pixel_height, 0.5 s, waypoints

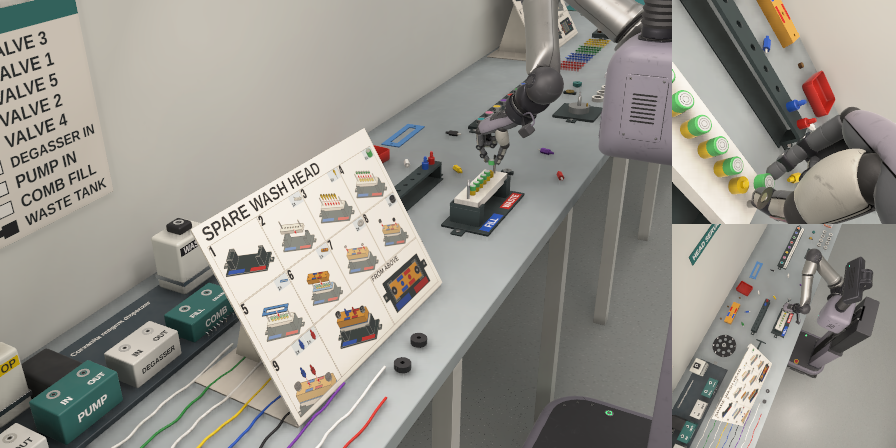R 290 613 1467, 6 98 16, -85 -4 52, 3, tips 12 27 104, 13 49 105, 5 37 56, -8 35 50. Base. Camera 711, -2 45 89, 100 5 0

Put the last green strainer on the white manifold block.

R489162087500500500497t500504499i500496499m500500500r500500500 B500500500
